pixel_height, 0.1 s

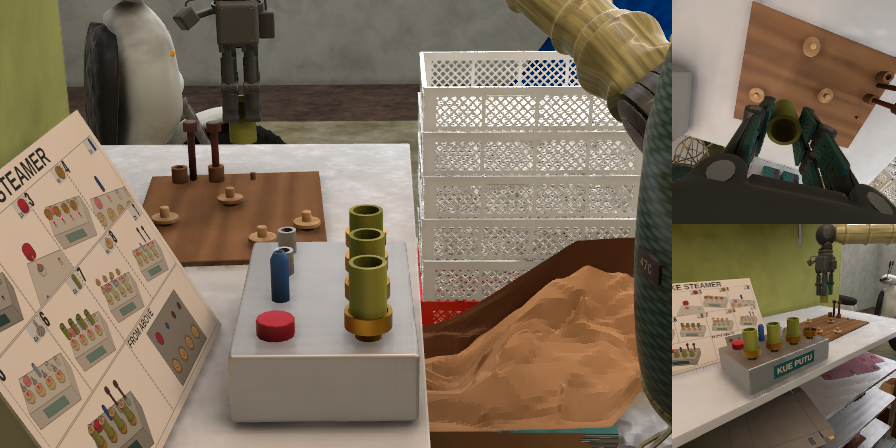R -137 389 1506, 0 100 1, -6 -1 100, 35. Camera 581, -1 35 94, 100 2 0

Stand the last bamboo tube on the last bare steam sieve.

R262114191499500499497
